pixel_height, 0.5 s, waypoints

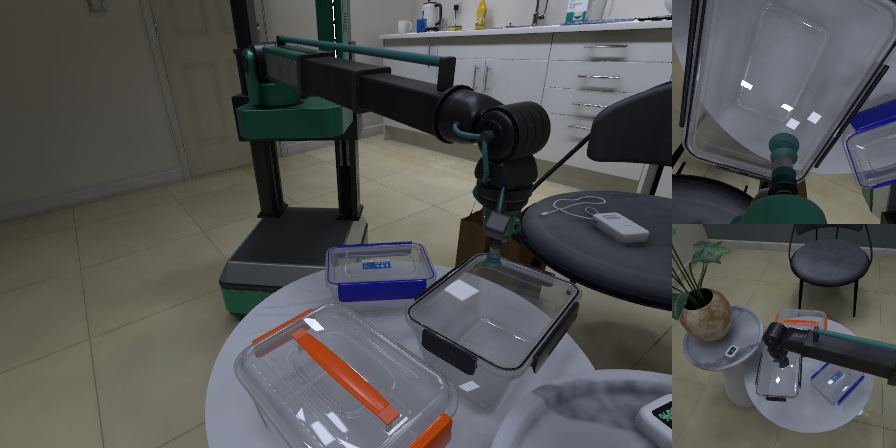R 212 317 481, 0 100 0, -98 0 19, 40. Camera 491, -3 44 90, 100 6 0

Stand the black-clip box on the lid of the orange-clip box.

R495288141500500500500
